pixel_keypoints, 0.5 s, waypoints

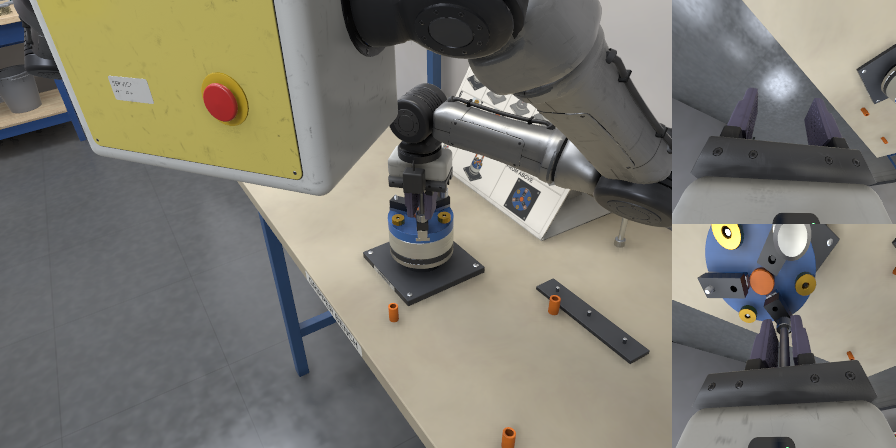R 147 -29 932, 12 81 58, 92 13 -37, 19. L -150 -166 1078, 11 81 58, 88 19 -44, 60. Base. Camera 698, -11 -81 -58

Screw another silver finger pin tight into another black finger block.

R583380498577480481592465517 L412287499440378499408370499 B500500500
